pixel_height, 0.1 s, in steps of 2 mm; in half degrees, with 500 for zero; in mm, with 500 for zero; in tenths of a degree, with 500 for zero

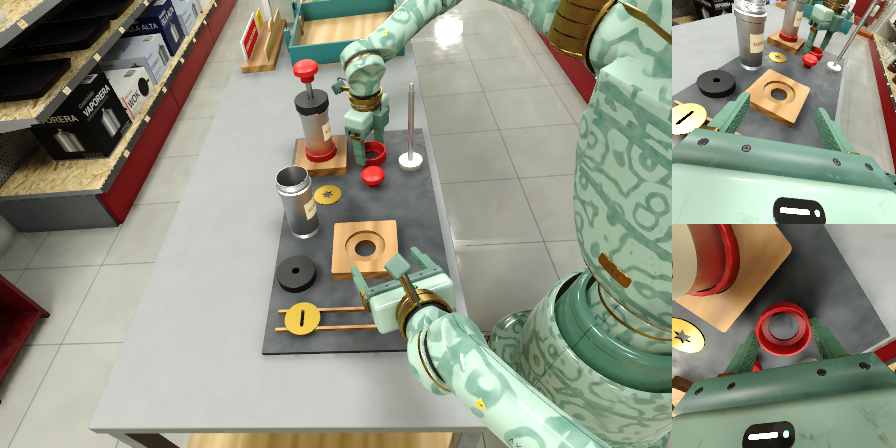R 6 590 764, 1 100 0, 56 -1 83, 70. L 15 527 387, -27 37 89, 96 0 29, 90. Base. Camera 1383, -9 73 67, 99 12 0

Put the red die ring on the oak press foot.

R369147400500501500489 L386264428 B500500500
